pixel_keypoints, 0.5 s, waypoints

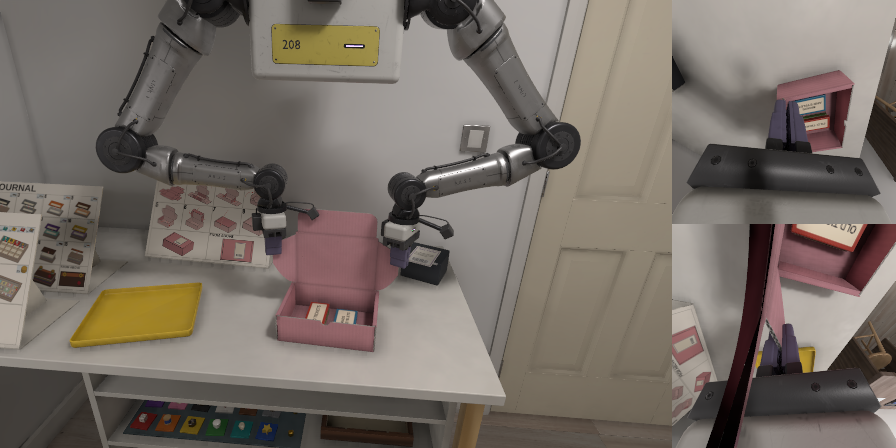R -156 62 962, -3 93 36, 27 35 -90, 2. L 152 88 923, -3 93 36, -54 28 -79, 2. Base. Camera 1401, 3 -93 -38

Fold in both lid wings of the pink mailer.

R448479450447548449452550465 L547491462539563477546563459 B500500500
